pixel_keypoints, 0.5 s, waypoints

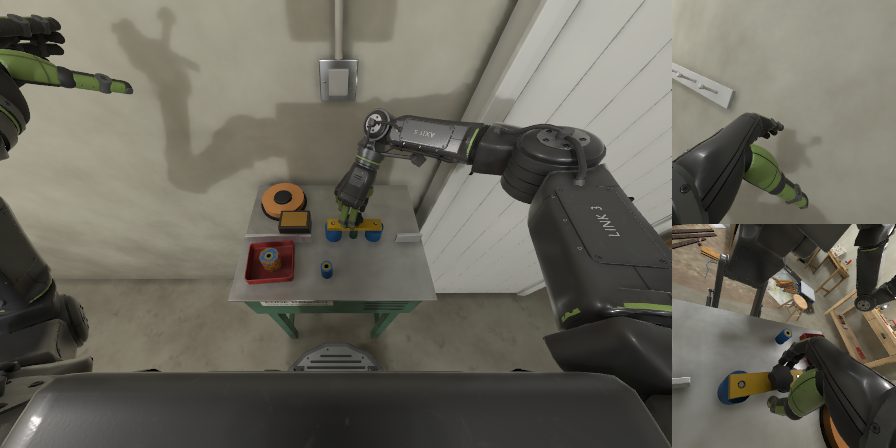R 53 -21 595, 0 58 81, -56 67 -48, 50, tips 15 14 124, 24 79 126, 7 79 125, -10 41 63, -22 40 56. L -345 -229 309, 38 -54 76, 77 64 7, 96, tips 15 12 123, 21 -106 124, 4 -106 125, -13 -107 122, -28 -104 102. Base. Head 0 54. Camera 561, 0 -58 -81

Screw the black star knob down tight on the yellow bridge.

R522436502512474499525498502t500501500i500499500m500500500r500499503l501500503 L119248499284294499214208499 B500500500
